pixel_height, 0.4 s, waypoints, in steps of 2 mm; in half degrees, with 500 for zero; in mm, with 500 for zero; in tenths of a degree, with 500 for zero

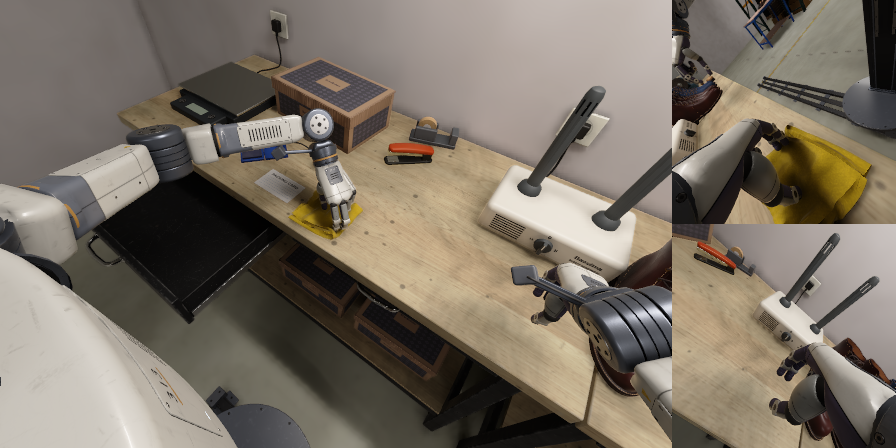R 361 477 227, 4 100 8, 55 -9 83, 34, tips 15 22 125, 24 71 125, 6 71 125, -10 40 66, -21 39 60. L 6 594 518, 1 100 0, -49 1 87, 62, tips 13 -7 125, 24 -84 125, 7 -84 125, -10 -40 65, -21 -39 58. Base. Camera 1510, 2 77 64, 100 -3 0

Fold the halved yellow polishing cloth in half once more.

R541304516500500500499t501500500i500500500m500500500r500500499l500500500 L331217455499468500489t502492500i499504500m500504500r500500496l500499496
